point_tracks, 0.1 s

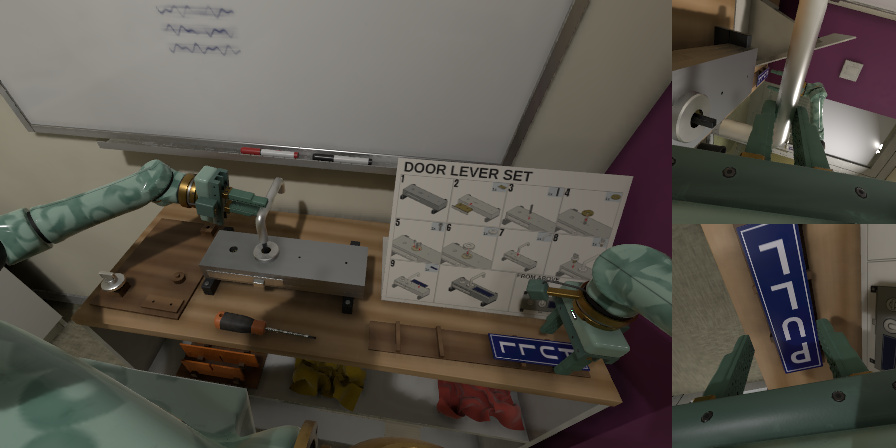R 385 217 542, 0 72 69, 15 -68 71, 63. L -150 -33 625, 97 23 3, 18 -70 -69, 18. Base. Camera 584, 1 -72 -69
0: (594.9, 310.8, 0.459)
1: (564.0, 371.1, 0.513)
2: (547.1, 325.1, 0.572)
10: (201.8, 192.8, 0.621)
11: (260.6, 199.5, 0.612)
12: (260.2, 213.3, 0.638)
base: (0.000, 0.000, 0.000)

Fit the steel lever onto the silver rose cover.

0: (595.0, 310.9, 0.459)
1: (564.0, 371.1, 0.513)
2: (547.1, 325.1, 0.572)
10: (202.1, 193.8, 0.624)
11: (260.6, 203.8, 0.620)
12: (260.4, 211.1, 0.634)
